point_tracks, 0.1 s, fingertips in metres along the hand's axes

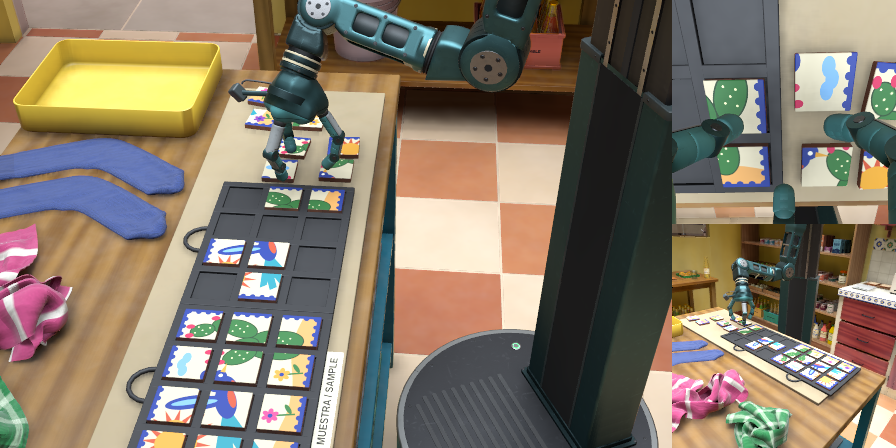R -58 -104 1395, 3 77 64, 61 -52 59, 70, tips 0 -43 152, 37 21 152, -37 21 152. Base. Camera 879, -3 -77 -64
0: (294.7, 94.2, 1.319)
1: (281.0, 171.7, 1.369)
2: (316.4, 145.4, 1.422)
3 thumb: (0.000, -0.043, 0.152)
4 index: (0.037, 0.021, 0.152)
5 middle: (-0.037, 0.021, 0.152)
base: (0.000, 0.000, 0.000)

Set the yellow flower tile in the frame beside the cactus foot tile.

0: (301.5, 77.4, 1.357)
1: (287.6, 153.4, 1.407)
2: (322.4, 128.4, 1.460)
4 index: (0.037, 0.022, 0.152)
5 middle: (-0.038, 0.021, 0.152)
